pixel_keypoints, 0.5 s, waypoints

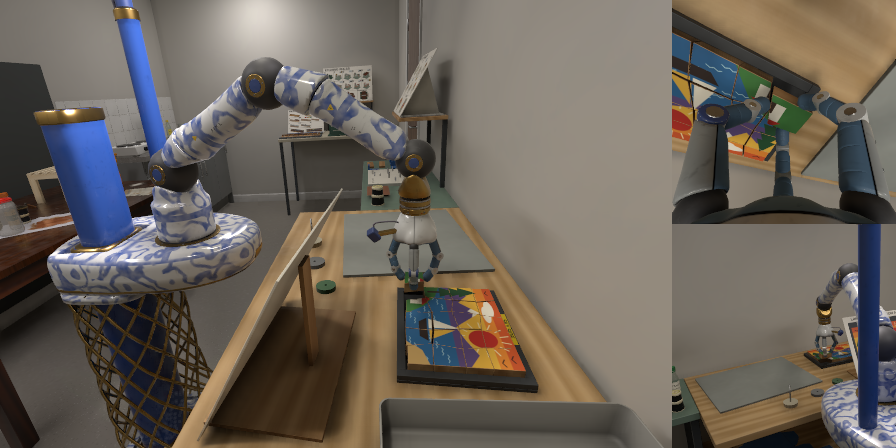R 166 114 751, 7 94 35, 22 -35 91, 39, tips 0 -26 145, 25 12 145, -25 12 146. Base. Camera 448, -6 -93 -35

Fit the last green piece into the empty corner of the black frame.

R577512505577597514577582497t500500500i493499498m507499498 B500500500
